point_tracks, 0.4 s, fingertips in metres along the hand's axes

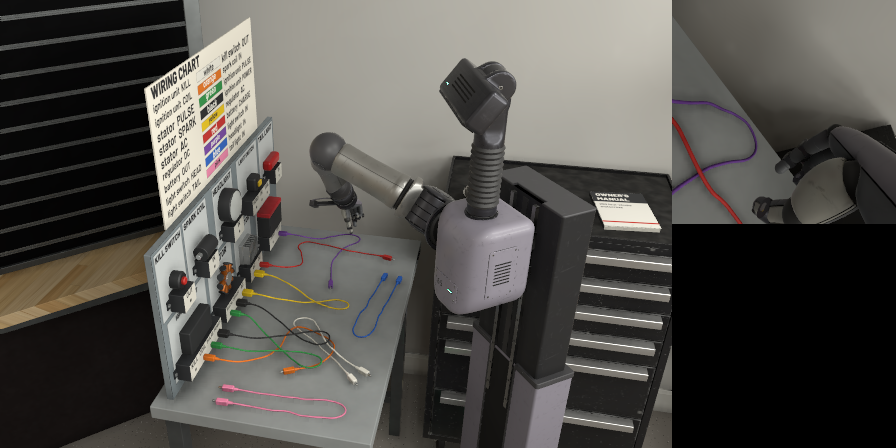R 51 8 2101, 15 89 44, 30 -47 83, 17, tips 13 19 104, 13 60 105, 5 37 62, -8 34 56. Base. Camera 1122, -1 -87 -49
0: (345.9, 189.3, 2.048)
1: (350.1, 228.4, 2.086)
2: (353.5, 222.7, 2.116)
3 thumb: (0.013, 0.019, 0.104)
4 index: (0.013, 0.060, 0.105)
5 middle: (0.005, 0.037, 0.062)
6 ring: (-0.008, 0.034, 0.056)
base: (0.000, 0.000, 0.000)

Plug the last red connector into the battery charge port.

0: (347.6, 203.7, 2.075)
1: (368.3, 238.9, 2.077)
2: (373.1, 233.3, 2.106)
3 thumb: (0.013, 0.018, 0.104)
4 index: (0.012, 0.060, 0.105)
